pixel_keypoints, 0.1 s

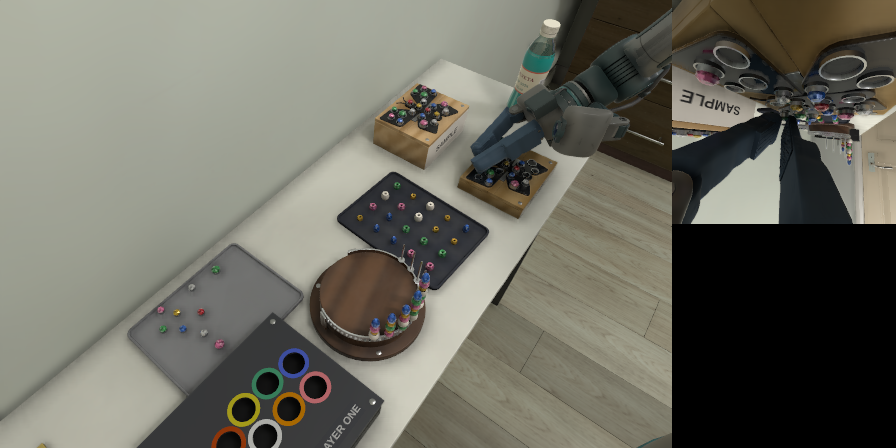R 234 -102 742, -82 52 23, 22 66 -72, 6. Base. Camera 565, 0 -63 -78

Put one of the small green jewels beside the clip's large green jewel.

R709342500639401498644411503 B500500500
